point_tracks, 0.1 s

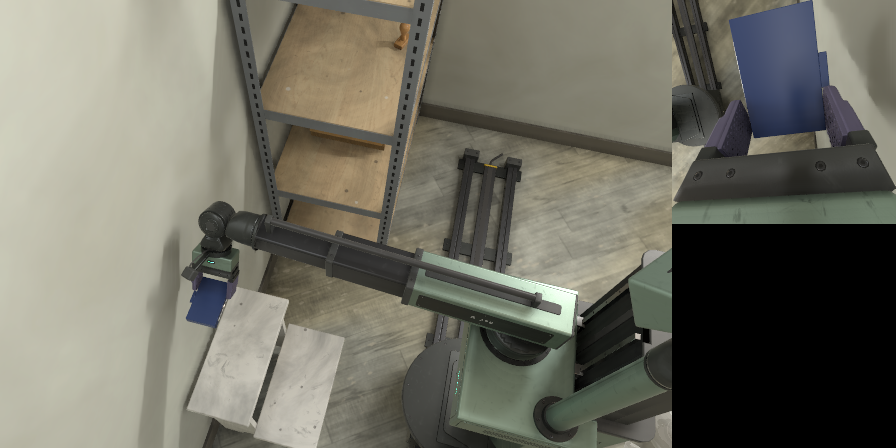R -289 149 1281, -15 87 47, -97 -23 12, 75. Base. Camera 2129, 0 -48 -88
0: (215.5, 242.7, 1.224)
1: (232.3, 290.3, 1.275)
2: (194.9, 280.8, 1.286)
base: (0.000, 0.000, 0.000)

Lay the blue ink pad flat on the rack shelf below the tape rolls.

0: (213.0, 238.1, 1.200)
1: (228.5, 285.9, 1.254)
2: (194.5, 277.3, 1.263)
